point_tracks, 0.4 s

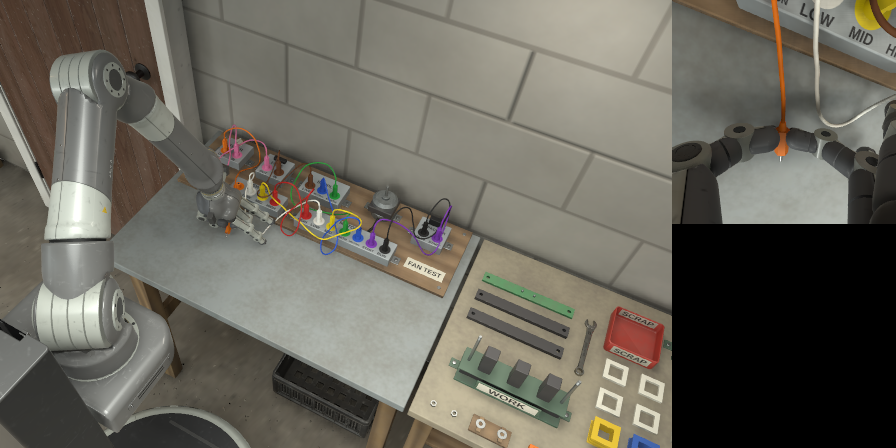R -291 5 1615, 8 50 87, 98 11 -15, 5, tips 0 -16 158, 30 108 170, 0 12 160, -30 96 176. Base. Camera 1289, 6 -64 -77
0: (218.3, 201.9, 1.511)
1: (224.7, 224.4, 1.617)
2: (233.4, 225.4, 1.613)
3: (0.000, -0.016, 0.158)
4: (0.030, 0.108, 0.170)
5: (0.000, 0.012, 0.160)
6: (-0.030, 0.096, 0.176)
base: (0.000, 0.000, 0.000)

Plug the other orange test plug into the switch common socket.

0: (209.3, 188.1, 1.454)
1: (223.6, 206.4, 1.566)
2: (230.3, 207.6, 1.561)
3: (0.000, -0.008, 0.153)
4: (0.030, 0.103, 0.173)
5: (0.000, -0.002, 0.152)
6: (-0.030, 0.095, 0.176)
